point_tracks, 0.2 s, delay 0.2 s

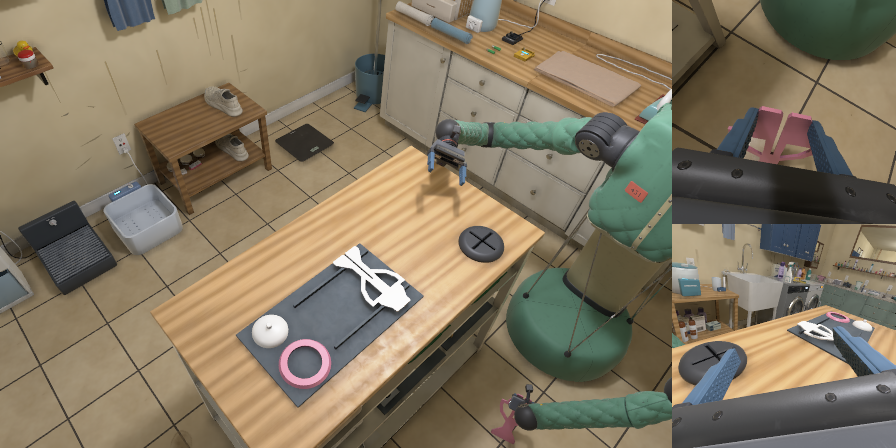R 366 -163 1568, -16 80 -58, -91 -35 -24, 110. L 745 703 1887, 31 7 95, 88 37 -32, 59. Base. Camera 2124, 1 -66 -75
0: (446.5, 148.1, 1.638)
1: (462.4, 181.1, 1.583)
2: (428.8, 166.3, 1.553)
10: (524.6, 408.8, 1.773)
11: (532.6, 404.7, 1.874)
12: (512.7, 395.0, 1.899)
base: (0.000, 0.000, 0.000)

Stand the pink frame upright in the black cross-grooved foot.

0: (446.5, 148.1, 1.638)
1: (462.3, 181.1, 1.584)
2: (428.8, 166.4, 1.553)
10: (520.2, 423.7, 1.748)
11: (530.3, 410.5, 1.846)
12: (512.6, 401.9, 1.867)
